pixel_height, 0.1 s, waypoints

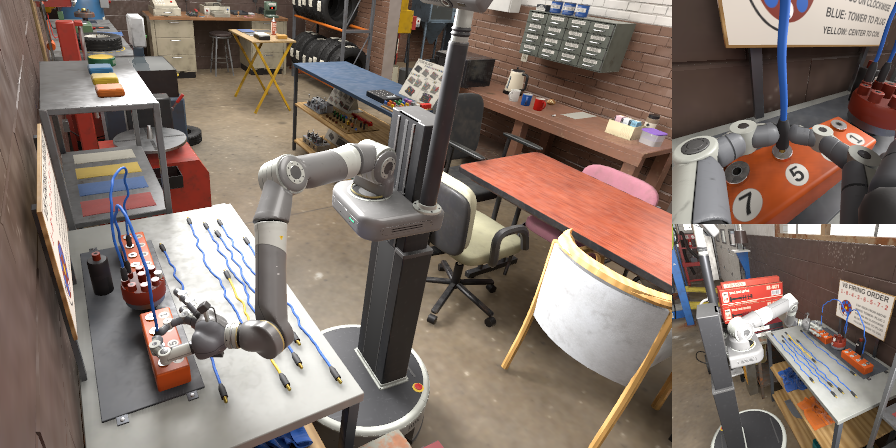R -369 804 811, -99 13 7, 7 -1 100, 8, tips 0 -17 157, 30 126 156, 0 14 159, -30 126 155. Base. Camera 904, 4 50 87, 100 -7 0

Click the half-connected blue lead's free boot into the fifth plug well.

R155335099500500499492t500514492i500500500m500476486r500500500 B500500501
